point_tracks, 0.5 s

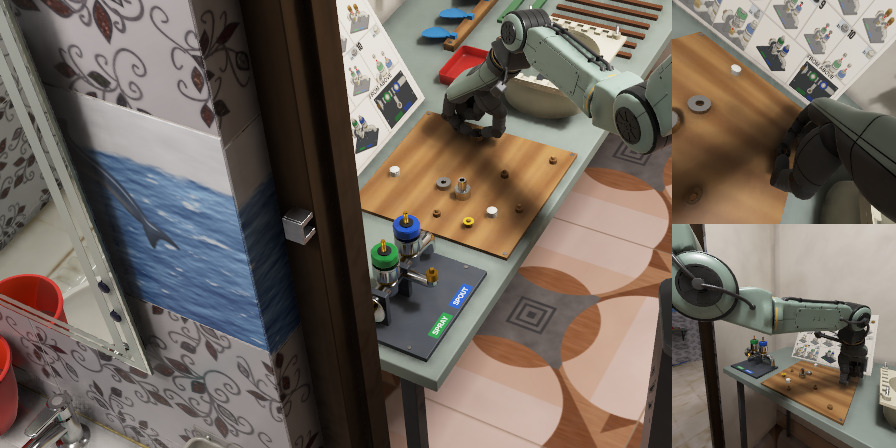R 265 -166 2095, 23 76 61, -81 -20 56, 9, tips 22 35 128, 24 74 131, 8 52 82, -13 49 73. Camera 1347, -10 -72 -68
0: (466.8, 80.4, 2.021)
1: (483.7, 135.4, 2.086)
2: (470.0, 132.9, 2.103)
3: (0.022, 0.035, 0.128)
4: (0.024, 0.074, 0.131)
5: (0.008, 0.052, 0.082)
6: (-0.013, 0.049, 0.073)

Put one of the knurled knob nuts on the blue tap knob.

0: (457.6, 70.0, 1.952)
1: (474.7, 127.0, 2.018)
2: (461.8, 124.7, 2.033)
3: (0.022, 0.036, 0.127)
4: (0.024, 0.072, 0.130)
5: (0.008, 0.053, 0.081)
6: (-0.013, 0.050, 0.072)
